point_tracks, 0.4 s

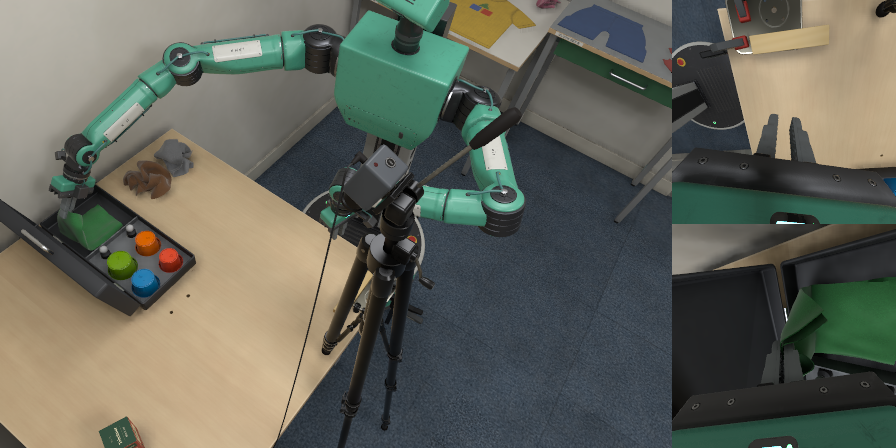R -788 -31 1505, -42 83 37, 41 -19 89, 3. L 3 24 1455, -11 57 81, -76 48 -44, 16. Base. Camera 1418, 11 -58 -81
0: (73.9, 176.8, 1.461)
1: (61.0, 213.2, 1.494)
2: (67.8, 211.8, 1.515)
10: (341.2, 206.2, 1.357)
11: (331.4, 234.8, 1.447)
12: (341.1, 228.6, 1.462)
base: (0.000, 0.000, 0.000)

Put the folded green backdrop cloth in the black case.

0: (84.2, 177.3, 1.493)
1: (70.6, 213.0, 1.523)
2: (76.5, 212.0, 1.542)
10: (341.2, 206.1, 1.357)
11: (331.4, 234.7, 1.447)
12: (341.1, 228.5, 1.462)
